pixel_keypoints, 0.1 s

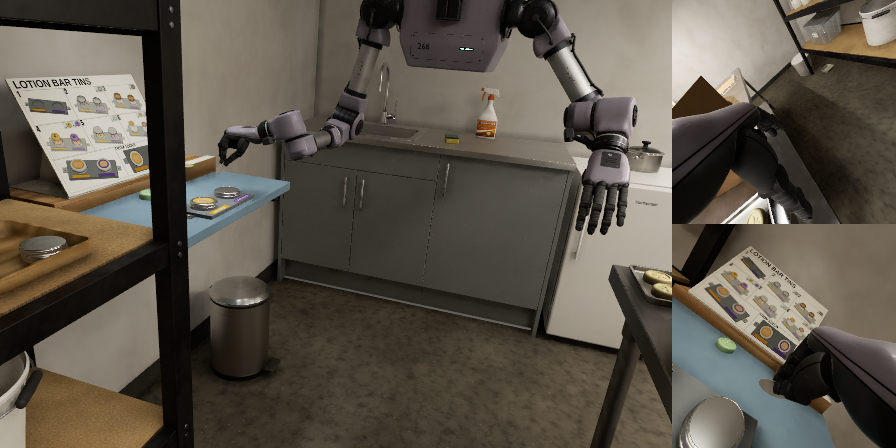R -317 -183 1424, -54 74 39, -80 -60 2, 0, tips 15 39 125, 21 49 125, 5 49 124, -12 43 56, -28 40 51. L 502 -12 1003, -7 94 33, 43 -27 86, 96, tips 15 12 123, 26 -105 124, 5 -106 125, -16 -106 122, -40 -102 103. Base. Camera 424, 7 -94 -33

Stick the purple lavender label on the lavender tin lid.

R411358477394413477388407477t504531485i499484492m500489493r500500500l500500500 L761402500747479500747501500 B500500500
